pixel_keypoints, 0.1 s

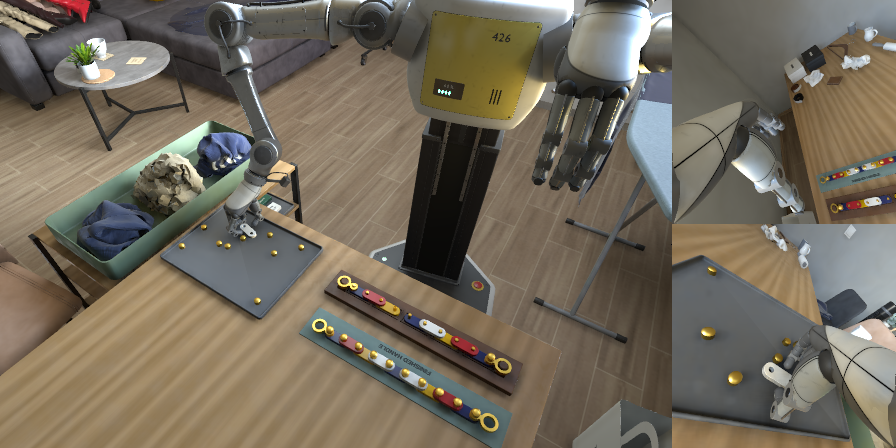R -255 16 1191, 1 71 71, -74 48 -47, 19, tips 16 26 122, 17 76 123, 7 47 80, -11 43 71. L 254 -94 488, 1 71 71, 37 -66 65, 104, tips 9 10 133, 25 -112 135, 6 -113 135, -11 -113 131. Base. Camera 863, -1 -71 -71

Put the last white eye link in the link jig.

R404462503418502504404515501t500500500i500500500m500500500r500500500 L756226500714342500711426500 B500500500
